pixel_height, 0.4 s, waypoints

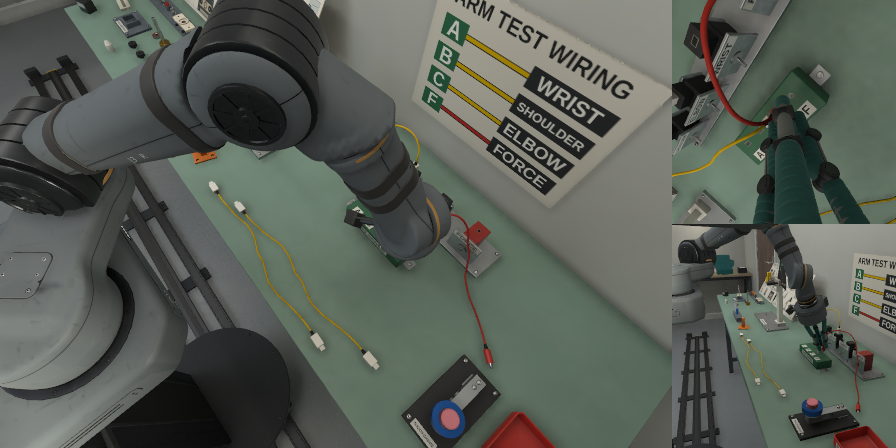R 151 615 316, 19 90 39, 50 25 -83, 15. Base. Camera 706, 1 87 49, 100 -1 0

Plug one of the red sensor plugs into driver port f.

R404235089500500500485 B500500500
